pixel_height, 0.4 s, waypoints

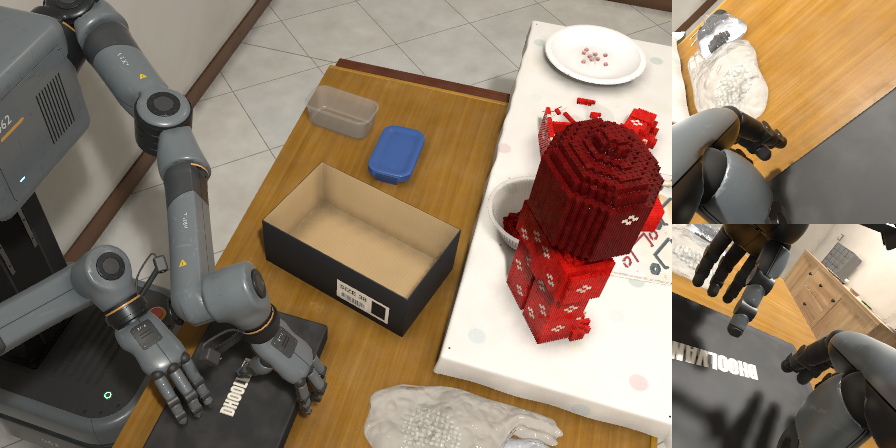R -234 1033 564, 16 97 -19, 64 -25 -72, 96, tips 17 -13 122, 29 106 123, 6 107 125, -18 107 121. L -83 1032 560, -23 97 8, -92 -24 31, 96, tips 17 13 122, 29 -106 123, 6 -107 125, -18 -107 121. Camera 1102, 1 75 66, 100 -1 0

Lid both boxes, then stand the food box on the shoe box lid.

R188393041500500500500 L271392044500500500500
